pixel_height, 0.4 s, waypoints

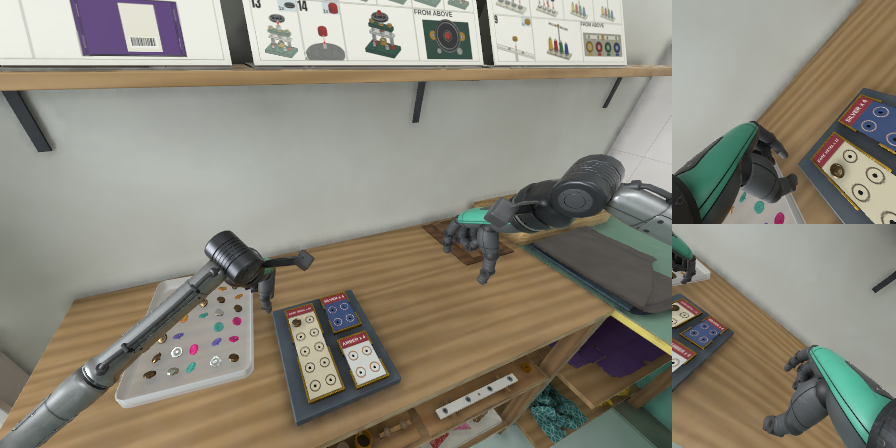R 241 320 372, 1 100 0, -36 0 93, 49, tips 15 3 125, 15 91 125, 6 43 74, -10 40 66, -22 39 60. L -139 451 391, 0 100 -6, 9 -6 -99, 14, tips 15 -27 124, 15 -67 126, 7 -44 73, -10 -40 65, -21 -39 59. Base. Head -6 26. Camera 521, 1 54 84, 100 -1 0

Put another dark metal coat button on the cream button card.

R463260201500500500501t500500500i500500500m500500499r500500499l500500500 L239278055506440502498t500499500i500502499m500500501r500500501l500500501 B500500500
